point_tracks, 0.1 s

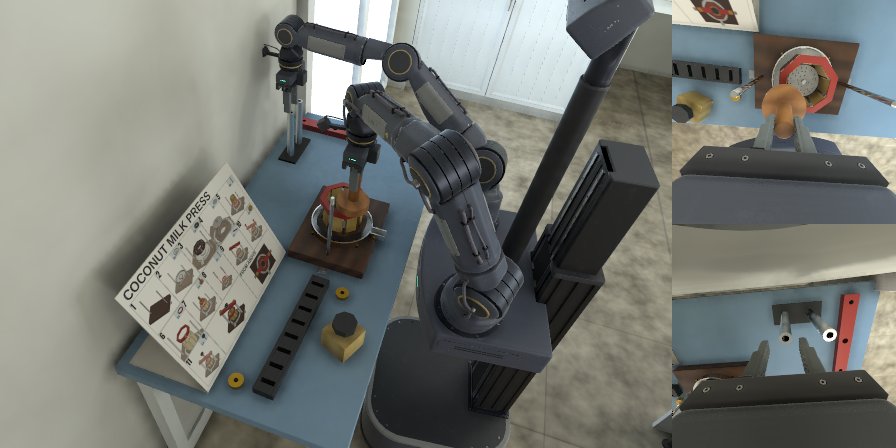R -135 -359 1464, -6 70 71, 32 -66 68, 42. L 47 -102 1174, -6 70 71, 33 -66 68, 25. Base. Camera 1005, 7 -70 -72
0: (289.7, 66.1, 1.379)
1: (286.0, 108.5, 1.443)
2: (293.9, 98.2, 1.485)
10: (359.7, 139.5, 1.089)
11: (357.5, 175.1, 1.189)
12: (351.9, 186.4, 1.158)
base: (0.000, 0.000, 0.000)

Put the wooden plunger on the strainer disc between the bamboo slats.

0: (289.7, 66.1, 1.379)
1: (286.0, 108.5, 1.443)
2: (293.9, 98.1, 1.486)
10: (353.5, 126.8, 1.113)
11: (350.1, 165.5, 1.206)
12: (347.6, 170.3, 1.192)
base: (0.000, 0.000, 0.001)
